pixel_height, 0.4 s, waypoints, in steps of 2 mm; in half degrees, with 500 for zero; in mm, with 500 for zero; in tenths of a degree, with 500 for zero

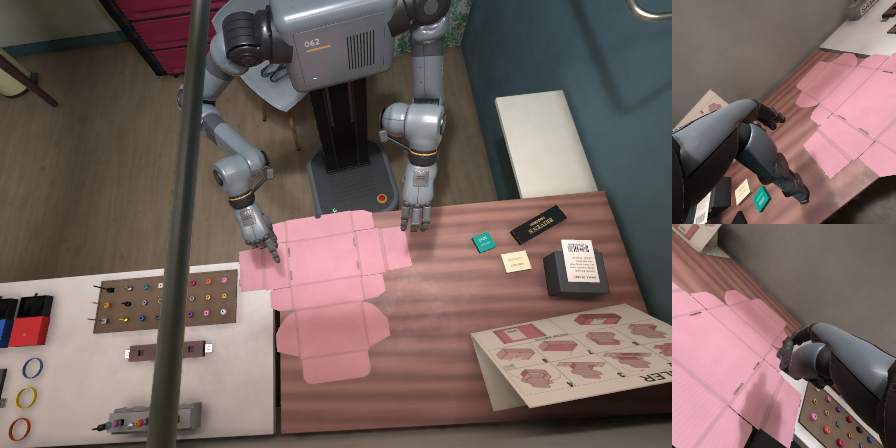R -277 928 295, 5 99 -15, 27 -16 -95, 0, tips 35 77 94, 29 107 123, 6 40 65, -13 38 60. L 101 840 352, 0 100 0, 8 0 100, 96, tips 17 13 122, 29 -106 123, 6 -107 125, -18 -107 121. Base. Camera 1858, -9 94 34, 100 10 0

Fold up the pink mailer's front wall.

R297229428480491493500t500500500i501504498m500500500r500500500 L393218488499542501500 B500500500
